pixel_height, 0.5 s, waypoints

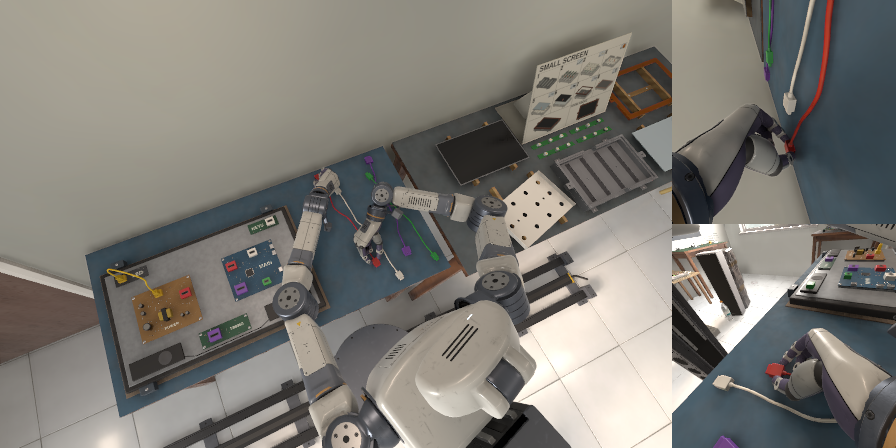R 179 1152 325, 35 75 -56, -85 0 -53, 8, tips 15 30 124, 15 63 125, 7 44 68, -10 40 60, -21 39 54. L -5 1151 618, -41 65 64, -84 0 -54, 7, tips 15 -31 124, 16 -62 126, 6 -44 68, -10 -40 59, -21 -39 54. Base. Camera 1166, 4 93 36, 100 -4 0

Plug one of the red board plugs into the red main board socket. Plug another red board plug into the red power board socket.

R373256022500500500492t500508498i501492498m500501495r499502497l500501498 L319178023500500500493t503478493i502519493m500499495r499498497l500499497 B500501500
